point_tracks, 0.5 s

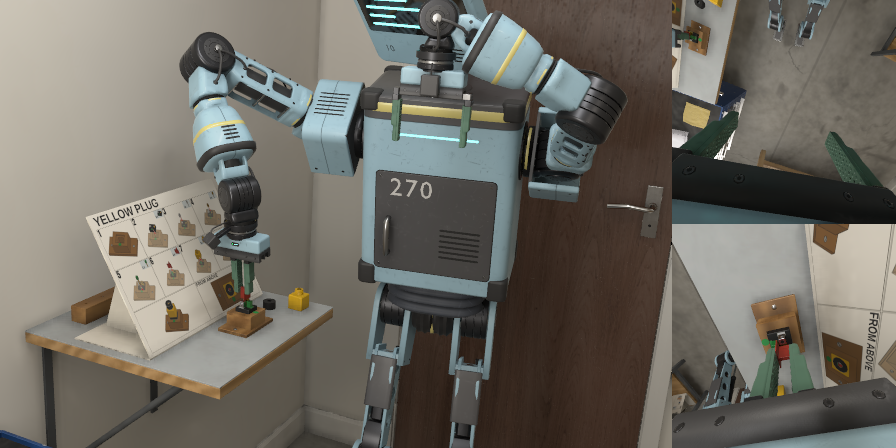R -196 133 1770, 0 93 36, -90 -16 41, 15. L 167 -155 1489, -5 96 27, 96 13 -27, 110. Base. Camera 714, 5 -96 -27
0: (240.3, 233.3, 1.727)
1: (249.7, 287.3, 1.763)
2: (235.8, 284.2, 1.778)
10: (434.0, 68.4, 1.457)
11: (464.4, 139.9, 1.472)
12: (392.9, 132.5, 1.506)
base: (0.000, 0.000, 0.000)

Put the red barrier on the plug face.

0: (240.0, 237.7, 1.730)
1: (248.0, 291.2, 1.767)
2: (236.8, 288.8, 1.778)
10: (434.0, 68.3, 1.457)
11: (464.4, 139.8, 1.472)
12: (392.9, 132.5, 1.506)
